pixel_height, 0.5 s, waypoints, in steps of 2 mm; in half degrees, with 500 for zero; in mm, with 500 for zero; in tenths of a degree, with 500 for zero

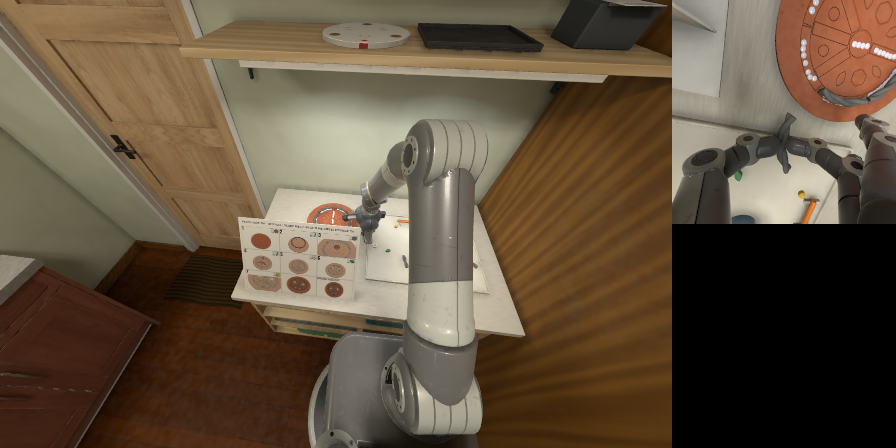R 123 783 593, -1 99 15, -9 -15 98, 7, tips 0 -17 159, 30 100 174, 0 13 161, -30 101 173. Base. Camera 1703, 0 77 63, 100 0 0

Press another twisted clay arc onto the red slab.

R340230455500462501493t500504498i500500500m500493497r500500500
